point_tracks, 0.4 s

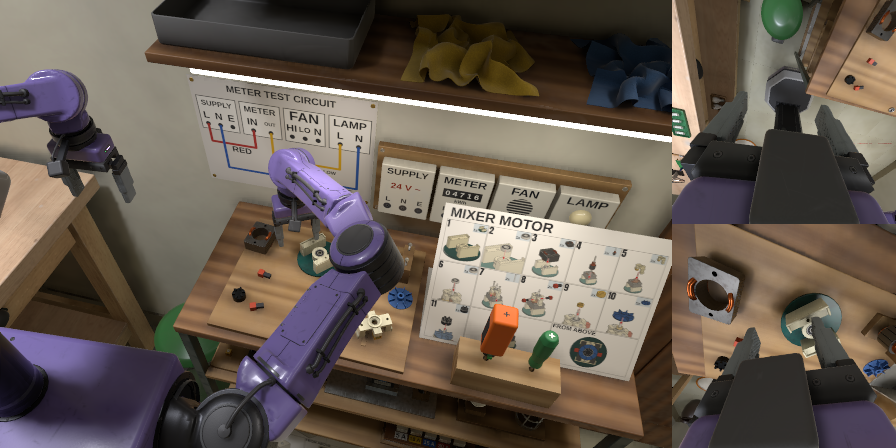R -88 27 1141, 0 67 74, 97 -18 17, 72. L -440 -63 932, 0 67 75, 99 12 -10, 94. Base. Camera 947, 0 -67 -74
0: (293.7, 198.3, 1.052)
1: (277.4, 238.6, 1.134)
2: (316.3, 231.2, 1.149)
10: (77.4, 139.1, 0.842)
11: (130.4, 193.0, 0.926)
12: (73.6, 186.2, 0.937)
base: (0.000, 0.000, 0.000)

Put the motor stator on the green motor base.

0: (254.0, 190.8, 1.078)
1: (242.4, 222.8, 1.176)
2: (278.0, 231.9, 1.157)
10: (77.4, 139.0, 0.843)
11: (130.3, 192.8, 0.927)
12: (73.6, 186.1, 0.938)
